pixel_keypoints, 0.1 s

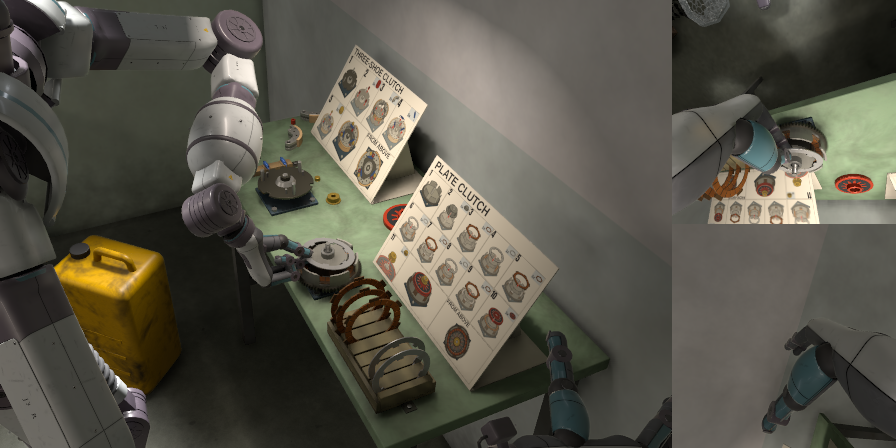R 313 169 762, 44 -63 64, 88 44 -18, 119, tips 21 -14 152, 30 130 154, 6 130 155. L -65 69 1409, 83 -5 55, 10 -96 -25, 0, tips 21 -50 152, 26 -64 154, 9 -56 79. Camera 1827, 0 -80 -61

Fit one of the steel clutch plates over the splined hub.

R756855500t500500500 L416561504t507469485i506532484m500500500
